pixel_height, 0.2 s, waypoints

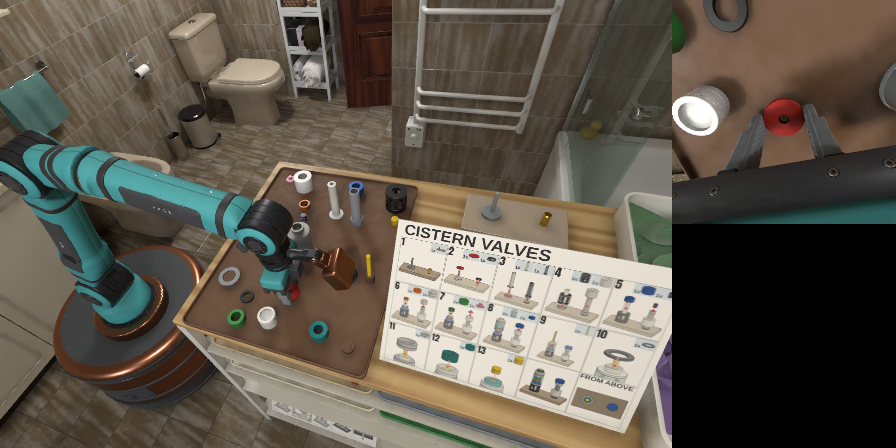R -186 713 442, 0 100 0, 21 0 98, 43. Base. Camera 737, -8 74 66, 99 11 0

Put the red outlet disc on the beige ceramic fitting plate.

R288287033500500500489
